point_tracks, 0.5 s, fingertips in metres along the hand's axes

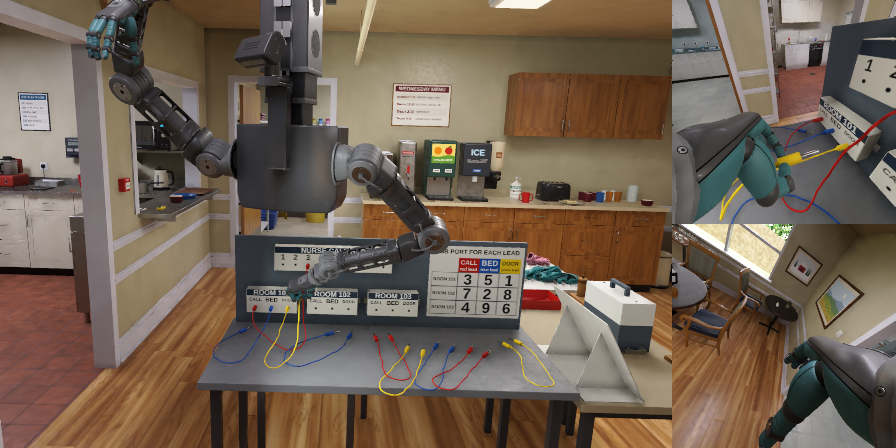R -501 -386 1154, -3 98 19, -26 18 -95, 96, tips 15 -12 123, 21 106 124, 4 106 125, -13 107 122. L -130 272 1796, -2 76 65, 100 3 0, 2, tips 18 -35 107, 18 -58 109, 7 -45 63, -10 -43 56. Base. Camera 812, 3 -98 -19
0: (116.1, 1.5, 1.131)
1: (135.1, 59.9, 1.209)
2: (101.6, 53.0, 1.098)
3 thumb: (0.015, -0.012, 0.123)
4 index: (0.021, 0.106, 0.124)
5 middle: (0.004, 0.106, 0.125)
6 ring: (-0.013, 0.107, 0.122)
10: (298.2, 275.5, 1.718)
11: (302.1, 298.4, 1.796)
12: (296.0, 298.2, 1.796)
13 thumb: (0.018, -0.035, 0.107)
14 index: (0.018, -0.058, 0.109)
15 middle: (0.007, -0.045, 0.063)
16 ring: (-0.010, -0.043, 0.056)
base: (0.000, 0.000, 0.000)

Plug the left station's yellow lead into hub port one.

0: (116.2, 1.7, 1.131)
1: (135.2, 60.1, 1.209)
2: (101.8, 53.2, 1.099)
10: (281.8, 251.1, 1.785)
11: (286.0, 274.2, 1.864)
12: (280.7, 274.0, 1.864)
13 thumb: (0.020, -0.058, 0.092)
14 index: (0.024, -0.037, 0.093)
15 middle: (0.007, -0.044, 0.064)
